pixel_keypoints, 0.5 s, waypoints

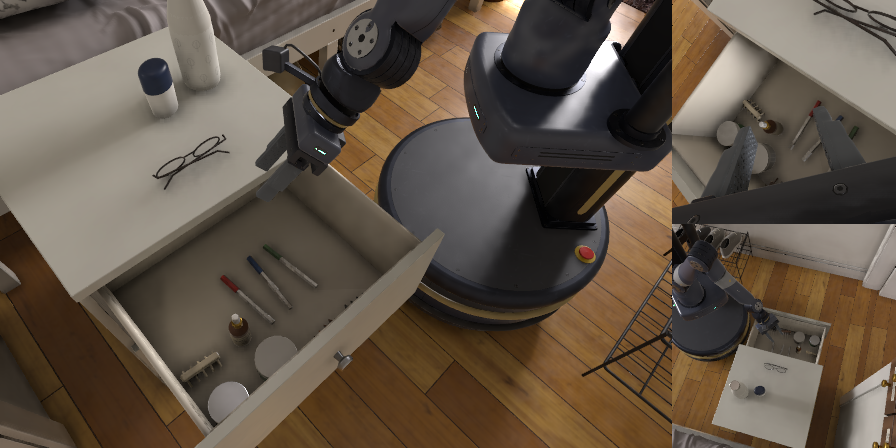R -95 -65 597, -65 57 50, -14 -74 66, 52. Camera 784, 7 -55 -83

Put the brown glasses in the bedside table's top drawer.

R393250614366379584339337548
